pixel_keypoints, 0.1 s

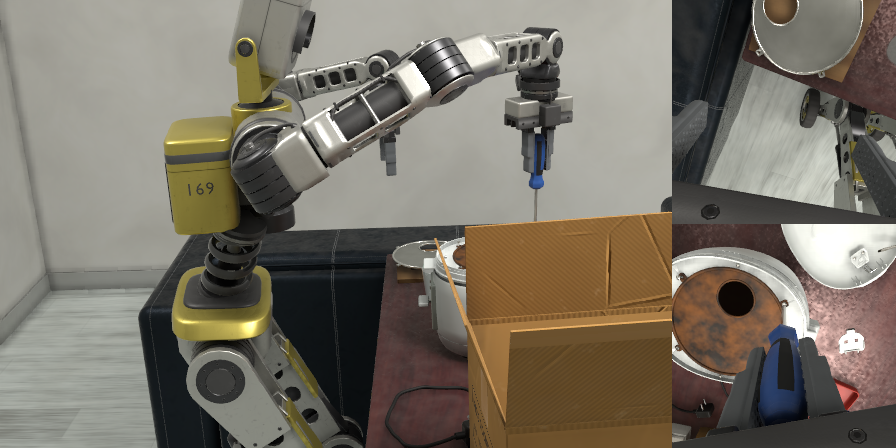R 357 -107 1721, 4 94 33, 92 -16 35, 24. L 113 -134 2094, 7 94 33, 6 33 -94, 110. Base. Camera 817, -7 -94 -33

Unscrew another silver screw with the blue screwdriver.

R701310500693410505704409495
